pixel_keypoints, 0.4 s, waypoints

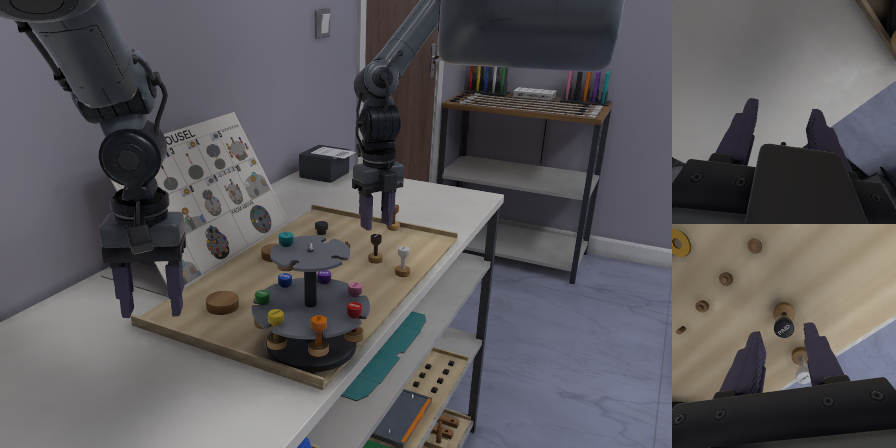R 85 -7 1330, -1 93 38, 86 -19 47, 41. L -242 106 839, -1 92 38, 100 -2 7, 53. Base. Camera 1420, 0 -92 -38

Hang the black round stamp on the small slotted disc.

R540435511 L307493500 B500500500
